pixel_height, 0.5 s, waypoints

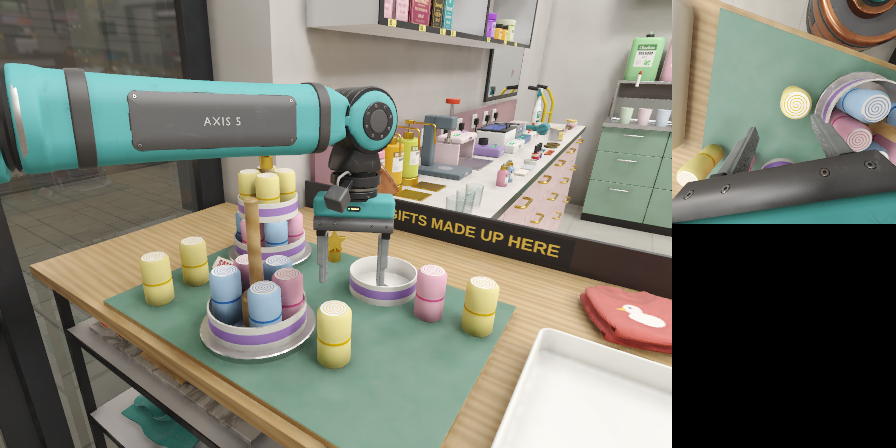R 27 292 540, -1 99 -10, -100 -1 8, 73. Camera 446, 0 36 93, 100 -1 0

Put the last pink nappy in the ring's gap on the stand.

R429251143454443492503
